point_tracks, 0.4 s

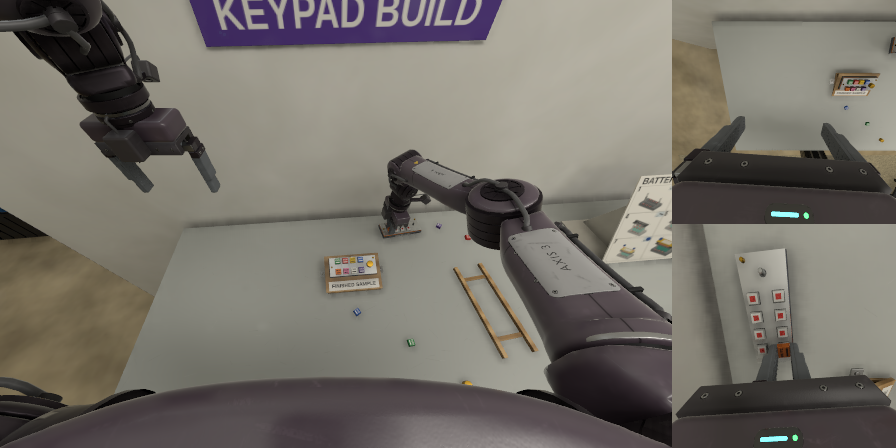R 200 17 821, 0 62 78, 19 77 -61, 17. L -275 -70 392, 0 62 78, 100 0 0, 110. Base. Head 0 51. Camera 695, 0 -62 -78
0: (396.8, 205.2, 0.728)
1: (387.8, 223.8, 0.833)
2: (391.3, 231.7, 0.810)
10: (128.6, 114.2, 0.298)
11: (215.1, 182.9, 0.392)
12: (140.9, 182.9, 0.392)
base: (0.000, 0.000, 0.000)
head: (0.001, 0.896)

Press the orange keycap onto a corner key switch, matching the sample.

0: (396.4, 205.1, 0.728)
1: (386.9, 222.1, 0.837)
2: (391.8, 233.2, 0.806)
10: (128.5, 114.4, 0.298)
11: (215.1, 183.1, 0.392)
12: (140.9, 183.1, 0.392)
